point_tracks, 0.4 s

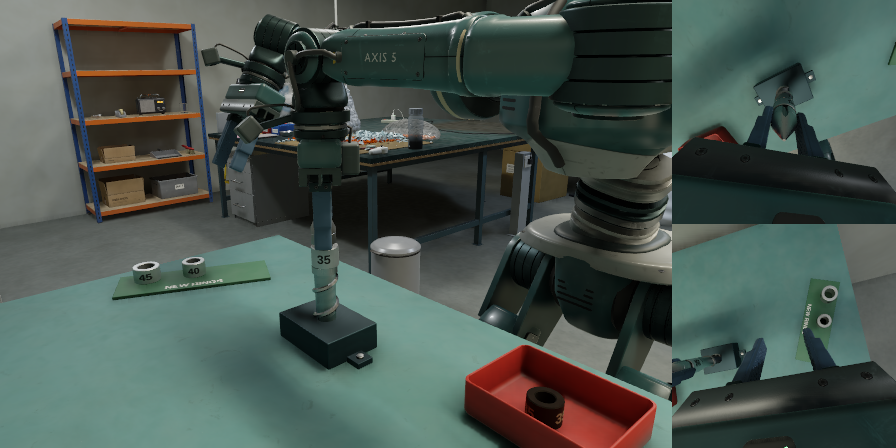R -167 -99 755, -36 93 -4, -61 -21 76, 52. L -15 13 601, 2 96 28, 1 -28 96, 32. Base. Camera 333, -3 -96 -28
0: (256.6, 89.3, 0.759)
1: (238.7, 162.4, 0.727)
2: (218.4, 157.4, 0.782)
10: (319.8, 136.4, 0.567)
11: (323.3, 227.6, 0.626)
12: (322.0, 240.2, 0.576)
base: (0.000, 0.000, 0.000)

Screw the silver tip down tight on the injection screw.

0: (256.6, 89.5, 0.759)
1: (238.7, 162.6, 0.727)
2: (218.4, 157.6, 0.782)
10: (318.9, 136.5, 0.567)
11: (325.2, 225.1, 0.637)
12: (319.6, 243.3, 0.566)
